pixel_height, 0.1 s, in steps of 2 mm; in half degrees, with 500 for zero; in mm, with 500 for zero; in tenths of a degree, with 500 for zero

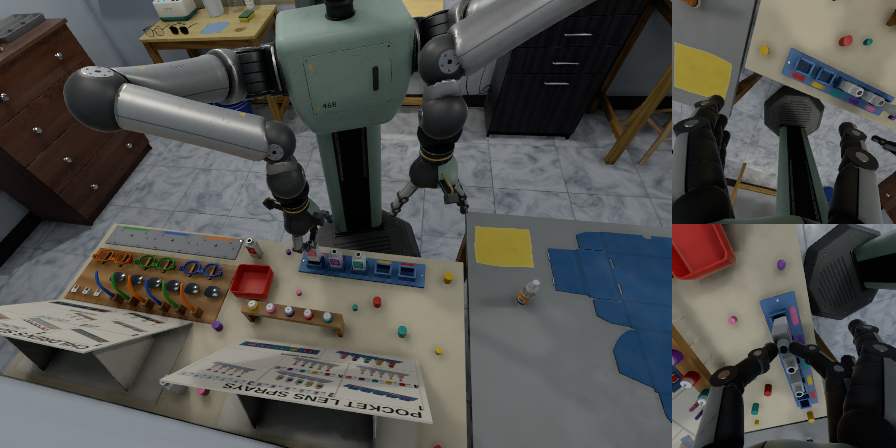R -148 676 463, 1 100 4, 39 -5 92, 11, tips 0 -16 145, 23 78 145, 0 13 146, -23 77 145. L 135 576 468, 0 100 0, -99 0 -11, 126, tips 0 76 145, 23 -74 147, 0 -74 147, -23 -74 147. Base. Camera 1557, -9 79 60, 99 12 0

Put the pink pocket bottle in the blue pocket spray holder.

R308241440500501500489t500506498i500500500m500489496r500500500 L427205490
